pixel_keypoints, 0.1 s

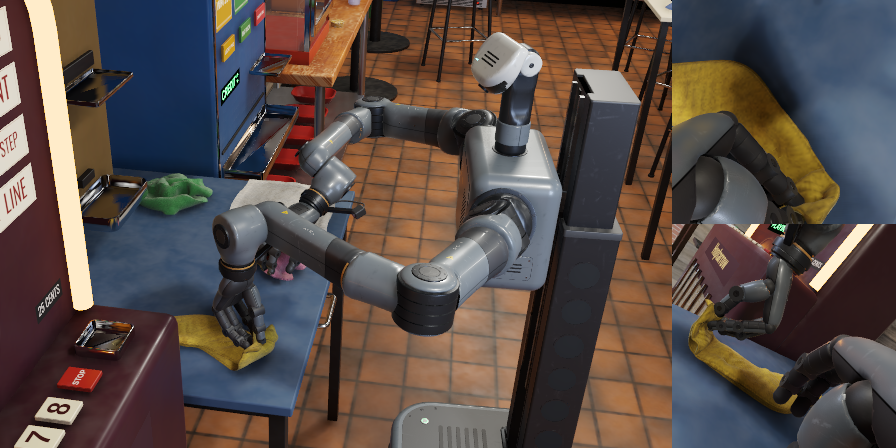R -114 85 1641, -32 93 16, -60 -7 -79, 48, tips 17 14 123, 26 79 125, 6 79 124, -16 80 121. L -144 204 1472, 41 91 9, 66 -23 -72, 0, tips 15 -36 124, 24 -49 124, 6 -49 125, -13 -47 121. Base. Camera 1705, 3 -88 -48

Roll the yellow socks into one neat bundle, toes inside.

R462479500455562501431560498t500500500i500500501m500500500r500500500 L386576510419660504414663504t506466484i498520490m500512493r499500500 B500500500
